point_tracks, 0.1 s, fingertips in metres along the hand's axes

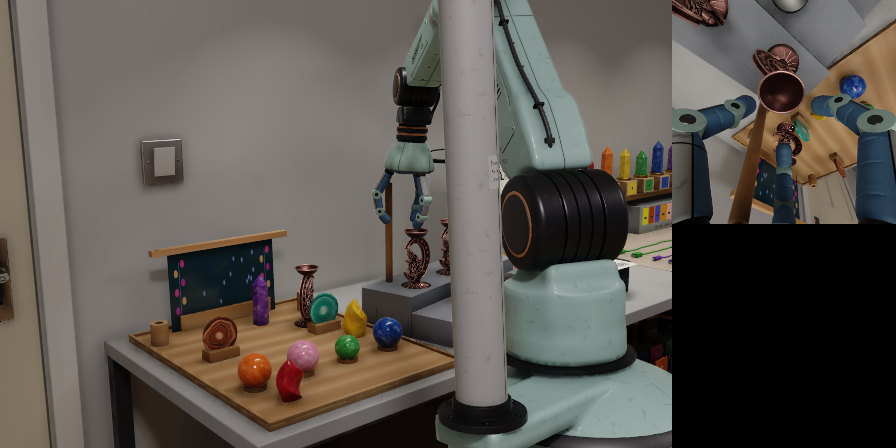R 136 -11 1438, -5 98 17, -52 12 -85, 59, tips 0 -38 146, 32 19 146, -32 19 146. Base. Camera 469, -2 -98 -18
0: (409.3, 155.6, 1.417)
1: (413.5, 214.9, 1.471)
2: (395.8, 219.5, 1.404)
3 thumb: (0.000, -0.038, 0.146)
4 index: (0.032, 0.019, 0.146)
5 middle: (-0.032, 0.019, 0.146)
base: (0.000, 0.000, 0.000)

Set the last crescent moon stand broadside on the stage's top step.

0: (404.4, 154.4, 1.412)
1: (411.5, 214.0, 1.464)
2: (387.9, 218.1, 1.404)
4 index: (0.033, 0.019, 0.147)
5 middle: (-0.033, 0.019, 0.147)
